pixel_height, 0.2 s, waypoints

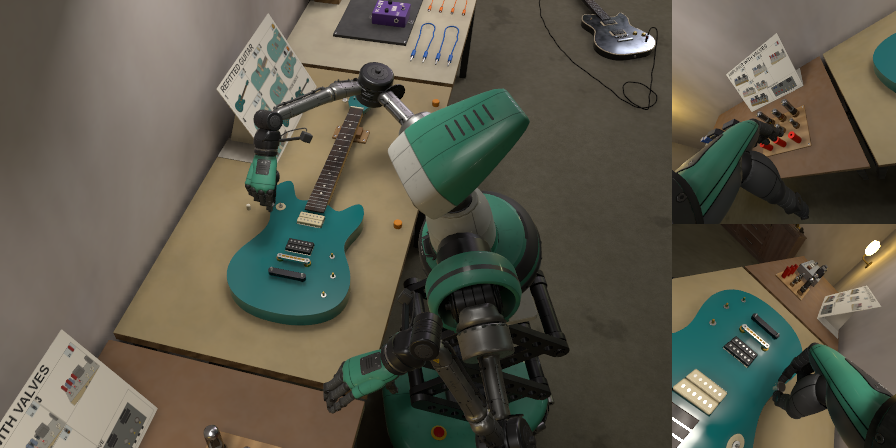R -206 1264 1237, -1 100 2, -17 2 -98, 4, tips 15 33 124, 16 60 126, 6 45 63, -10 43 56, -22 42 51. L 17 1142 625, 0 100 0, 100 0 6, 96, tips 15 12 123, 21 -106 124, 4 -106 125, -13 -107 122, -28 -104 102. Base. Camera 1400, -2 74 68, 100 3 0

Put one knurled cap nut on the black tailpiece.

R277217135500453499496t501508497i501491497m500500500r500500500l500500500 L361390258 B500500500
